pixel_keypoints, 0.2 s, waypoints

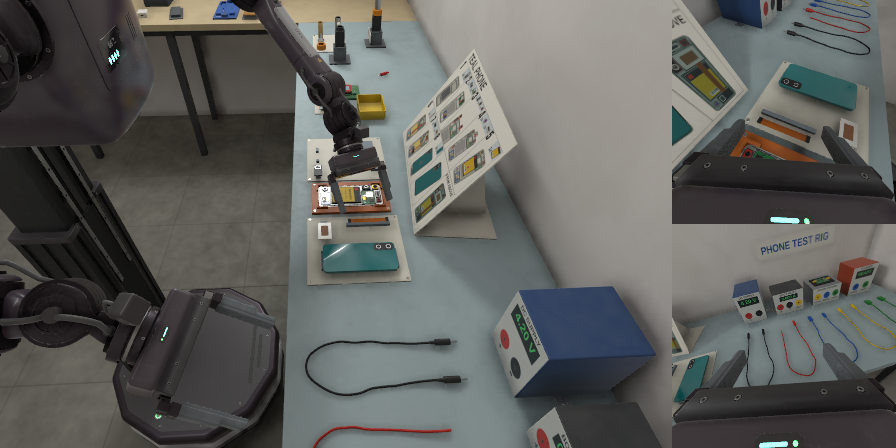R -102 172 468, 88 39 27, -15 77 -62, 110. L 70 -53 928, 28 96 -2, -93 27 -26, 110. Base. Camera 681, 0 -69 -73

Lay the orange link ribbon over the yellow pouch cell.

R314666500429639500398801500 L520397504503476503556463490 B500500500
